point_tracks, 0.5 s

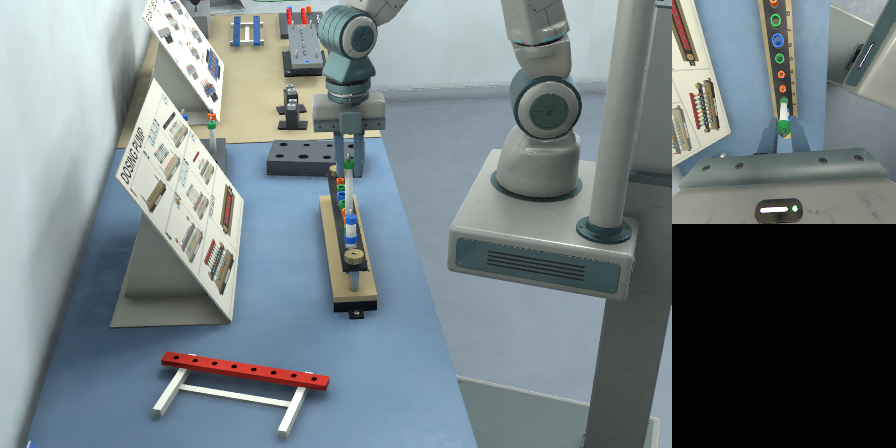R 21 -90 1495, 1 88 48, 100 -5 6, 17. Base. Camera 844, -1 -88 -48
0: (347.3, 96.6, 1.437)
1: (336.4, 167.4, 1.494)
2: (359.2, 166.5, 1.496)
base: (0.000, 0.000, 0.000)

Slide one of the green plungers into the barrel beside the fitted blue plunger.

0: (347.9, 108.7, 1.446)
1: (342.2, 178.5, 1.503)
2: (354.5, 177.9, 1.504)
